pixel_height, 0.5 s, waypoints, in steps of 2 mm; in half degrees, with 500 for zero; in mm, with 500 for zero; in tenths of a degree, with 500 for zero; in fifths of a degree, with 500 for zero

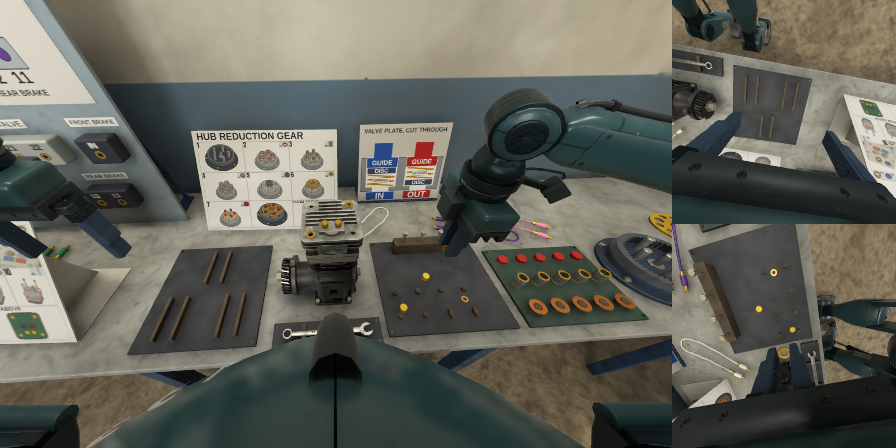R 200 309 249, 0 100 0, 6 0 -100, 16. L -357 242 190, 0 100 0, -100 0 0, 110. Base. Head 0 46. Camera 1321, 0 72 70, 100 0 0

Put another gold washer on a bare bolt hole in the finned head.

R394213539500500500497 L074247540500500500500 B500500500 E499500
